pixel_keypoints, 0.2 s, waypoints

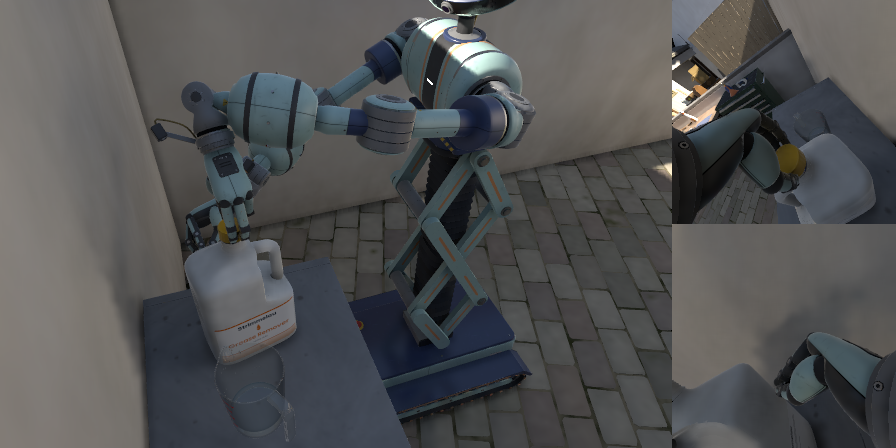R -270 56 1030, 12 88 -46, -99 8 -9, 0, tips 14 39 123, 21 48 125, 4 49 125, -12 51 122. L -184 4 888, 2 75 66, -48 -57 66, 40, tips 16 -18 124, 24 -74 125, 6 -72 125, -10 -43 56. Camera 902, -1 -75 -67

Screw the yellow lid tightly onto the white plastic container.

R369465500373538500364539500t500503499i500501500m500499500r500501500 L385422503392493497401515508t502479495i499511498m500510498r500501500
